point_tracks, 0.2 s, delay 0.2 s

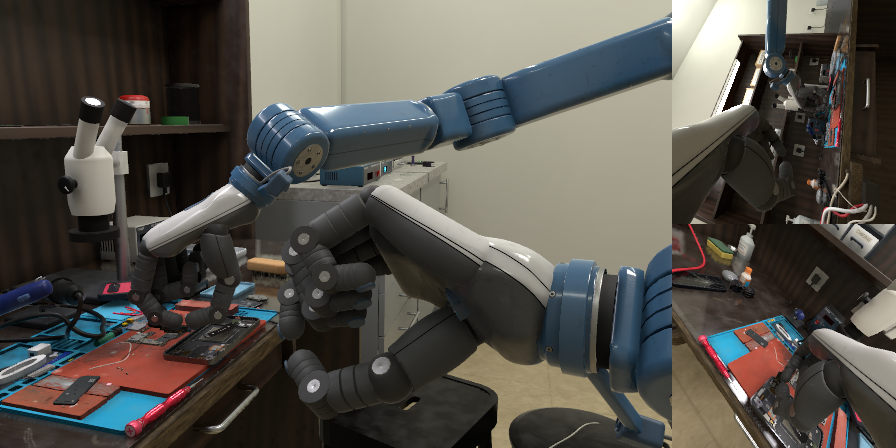R -197 136 728, -5 99 15, -100 -4 -7, 0, tips 25 54 155, 26 78 156, 10 63 92, -14 60 82, -31 58 74. L -42 93 413, -89 44 11, 25 68 -69, 3, tips 25 -49 155, 25 -84 157, 9 -62 105, -14 -57 94, -30 -56 85. Camera 307, 0 -98 -18
0: (184.5, 237.1, 0.709)
1: (191.4, 328.2, 0.728)
2: (175.8, 327.8, 0.727)
3: (0.025, 0.054, 0.155)
4: (0.026, 0.078, 0.156)
5: (0.010, 0.063, 0.092)
6: (-0.014, 0.060, 0.082)
7: (-0.031, 0.058, 0.074)
10: (426.7, 279.6, 0.400)
11: (281.2, 362.6, 0.405)
12: (275.6, 336.3, 0.421)
13: (0.025, -0.049, 0.155)
14: (0.025, -0.084, 0.157)
15: (0.009, -0.062, 0.105)
16: (-0.014, -0.057, 0.094)
17: (-0.030, -0.056, 0.085)

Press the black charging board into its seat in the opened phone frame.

0: (216.8, 228.4, 0.779)
1: (223.0, 311.7, 0.798)
2: (209.5, 310.5, 0.800)
3: (0.026, 0.060, 0.152)
4: (0.027, 0.072, 0.154)
5: (0.010, 0.064, 0.089)
6: (-0.014, 0.061, 0.080)
7: (-0.031, 0.059, 0.072)
10: (426.4, 280.1, 0.400)
11: (280.8, 363.4, 0.404)
12: (275.1, 336.8, 0.420)
13: (0.024, -0.049, 0.155)
16: (-0.014, -0.057, 0.093)
